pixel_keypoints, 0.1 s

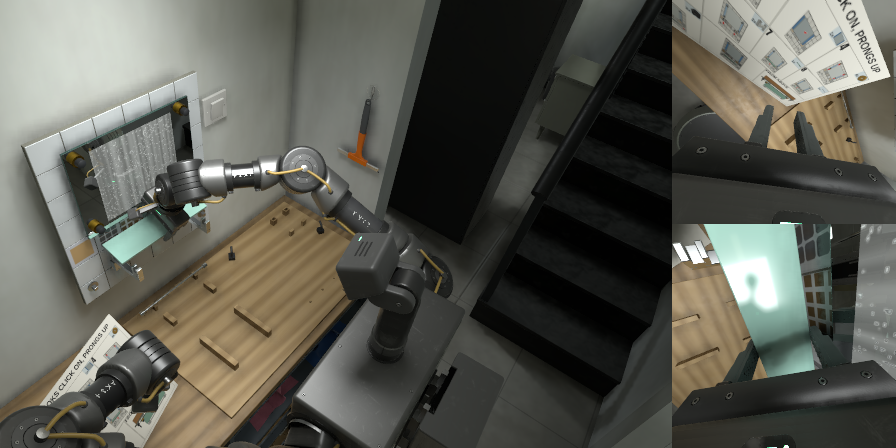R -451 2 1252, -49 40 78, -66 -75 -3, 69. L -417 355 1069, -39 40 83, -9 -92 39, 30. Base. Camera 1315, 12 -70 -70

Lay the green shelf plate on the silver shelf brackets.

R333473503333519502312485503 B500500500
